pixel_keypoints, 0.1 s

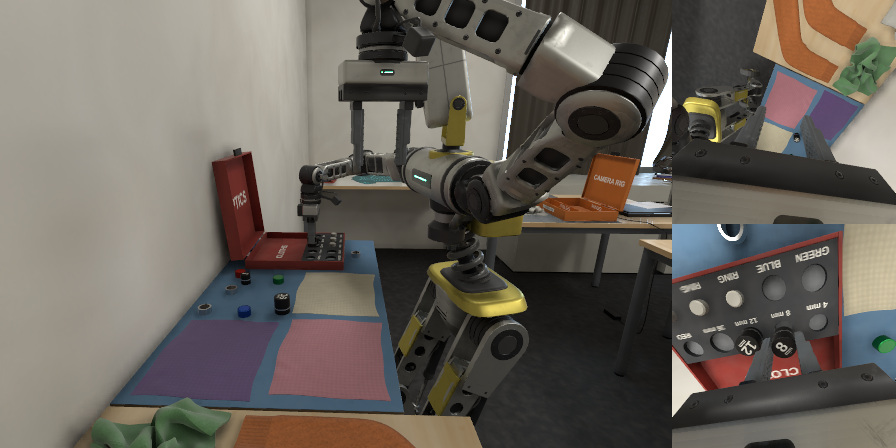R -79 46 1226, 0 96 29, -3 29 -96, 31. L 61 -95 516, 0 96 28, -99 4 -14, 50. Base. Camera 466, 0 -96 -28

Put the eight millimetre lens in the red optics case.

R475470501476520497476525505 L545259500 B500500500
